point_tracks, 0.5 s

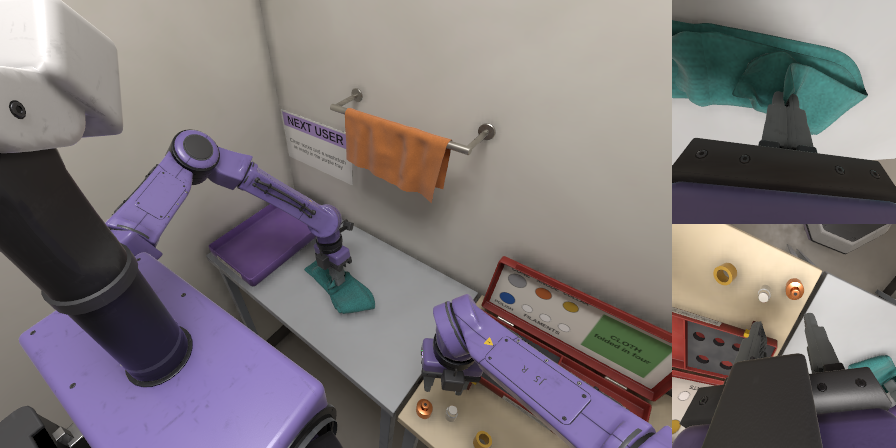R 204 304 663, 7 73 68, -99 -5 16, 46. L 7 157 994, 17 80 58, 68 33 -65, 3. Base. Camera 1638, -7 -73 -68
0: (451.8, 352.4, 0.581)
1: (459.8, 384.7, 0.658)
2: (424.2, 380.6, 0.668)
10: (329.9, 246.2, 0.925)
11: (340.3, 279.9, 0.987)
12: (334.6, 276.3, 1.002)
base: (0.000, 0.000, 0.000)

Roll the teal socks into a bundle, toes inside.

0: (451.8, 352.4, 0.582)
1: (459.8, 384.8, 0.658)
2: (424.2, 380.6, 0.668)
10: (325.0, 241.6, 0.950)
11: (340.4, 277.4, 0.999)
12: (326.6, 269.1, 1.038)
